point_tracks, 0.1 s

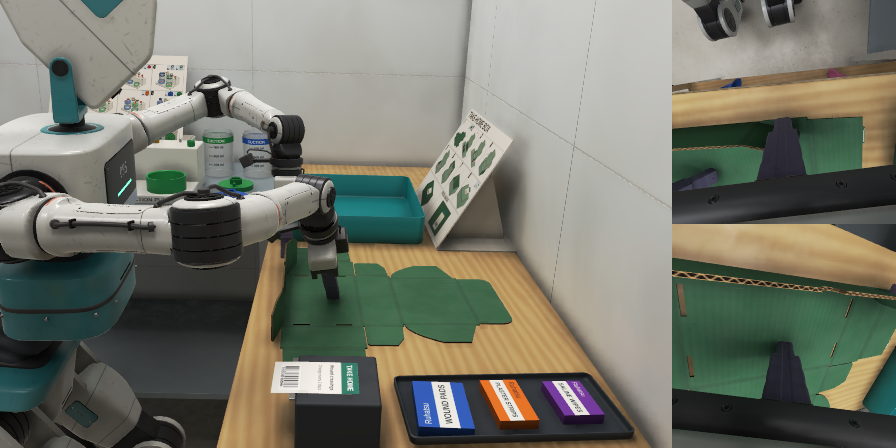R -7 131 1279, 12 70 71, -5 -71 71, 0. L -105 60 1415, -1 98 19, -5 -19 98, 0. Camera 564, 3 -94 -33
0: (323.1, 249.2, 1.194)
1: (331.9, 294.8, 1.272)
2: (331.4, 286.8, 1.286)
10: (285.6, 195.5, 1.392)
11: (285.7, 250.1, 1.425)
12: (285.5, 252.2, 1.405)

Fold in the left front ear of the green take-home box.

0: (320.6, 255.6, 1.201)
1: (327.3, 301.4, 1.278)
2: (326.9, 293.4, 1.292)
10: (302.3, 204.0, 1.382)
11: (301.8, 258.7, 1.415)
12: (301.8, 261.0, 1.396)
